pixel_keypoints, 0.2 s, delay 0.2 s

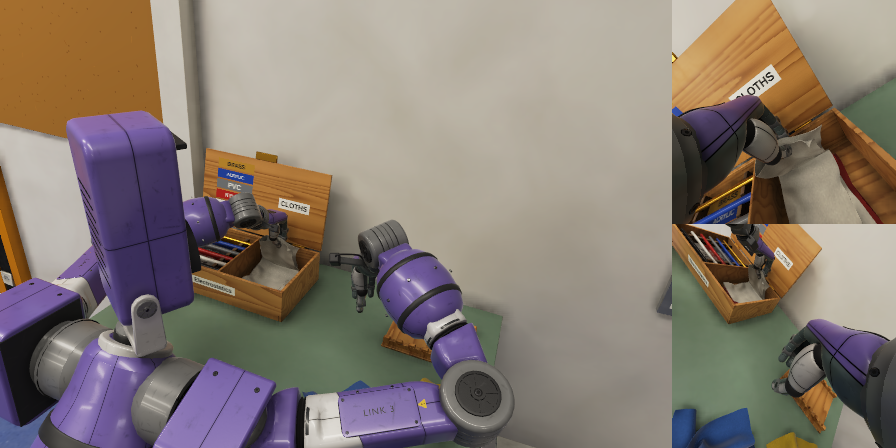R 48 159 982, -7 89 45, -4 -46 89, 30, tips 15 25 124, 21 69 125, 4 69 125, -12 69 121. L -160 53 1330, 5 75 66, -39 62 -68, 0, tips 15 -41 123, 21 -54 125, 4 -54 124, -13 -50 122. Base. Camera 787, 6 -89 -46

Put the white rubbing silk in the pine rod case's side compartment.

R527537500523621503521601497t500500500i500500500m500500500 L433492488438543491441536490t502492497i500506498m500501500r500500500 B500500500
